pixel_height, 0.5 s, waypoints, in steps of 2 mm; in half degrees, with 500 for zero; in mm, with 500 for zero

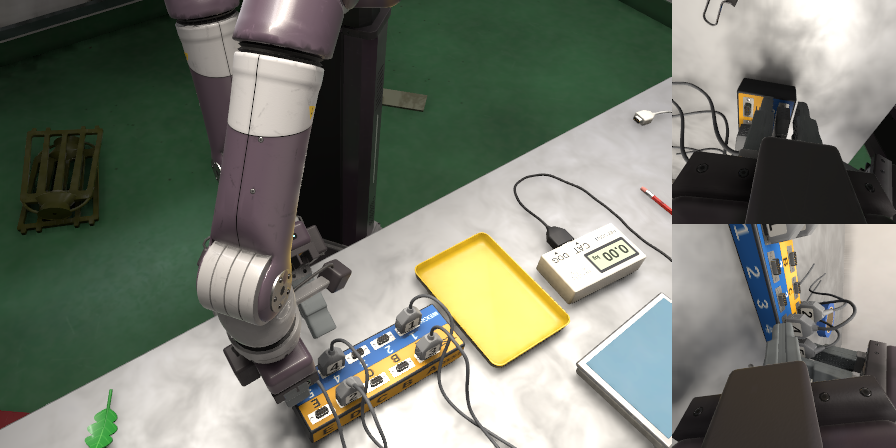R -21 625 365, 44 50 -75, 25 -87 -43, 0. L -56 625 292, 10 99 6, -50 0 86, 25. Camera 1486, 0 76 64, 100 1 0

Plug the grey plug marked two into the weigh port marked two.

R326322431500500500500 L283368450500500501500
